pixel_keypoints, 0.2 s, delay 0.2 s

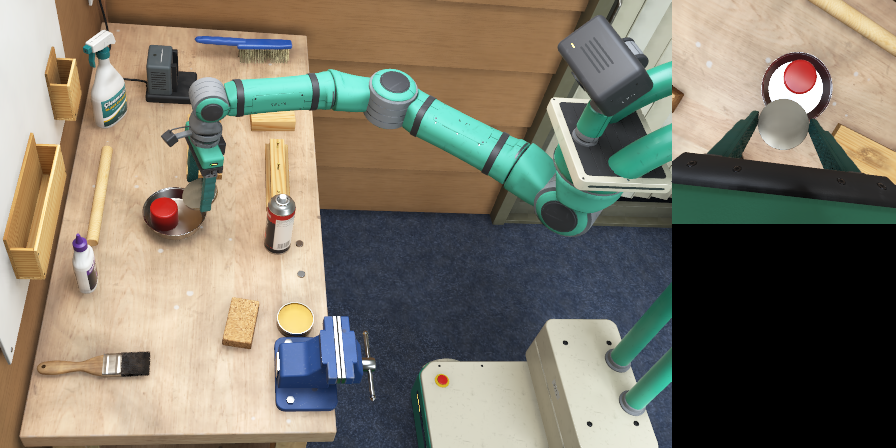R -318 -75 1723, -21 65 73, -41 -73 54, 86. Camera 2319, 13 -62 -77

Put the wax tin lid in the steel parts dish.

R361391505364467508351422504
